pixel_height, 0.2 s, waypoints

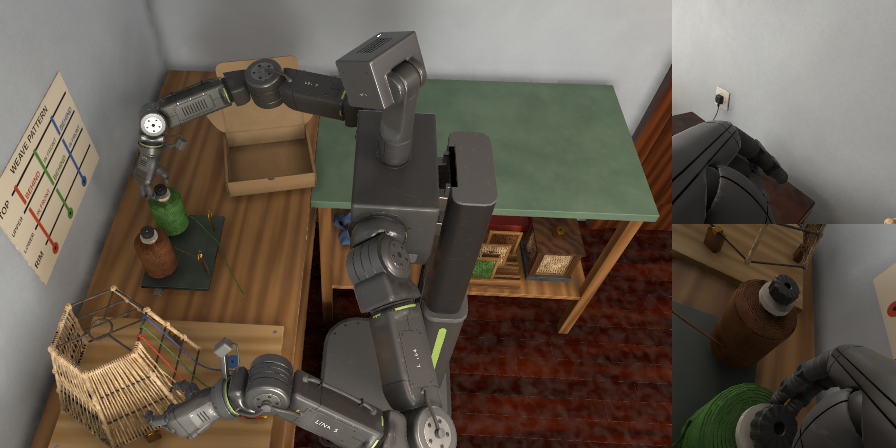R -470 1169 1018, 11 98 18, -50 21 -84, 36, tips 12 14 105, 20 63 106, 6 63 105, -8 34 56, -18 33 50. L -283 932 353, -67 58 46, 59 5 81, 30, tips 12 -10 104, 12 -69 105, 6 -36 62, -9 -34 55, -18 -33 50. Base. Camera 1358, 0 79 61, 100 0 0

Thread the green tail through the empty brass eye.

R159188188499476501490t500505500i500493500m500495500l500500500 L163400426t500500500i500500500m500500499l500500500 B500500500
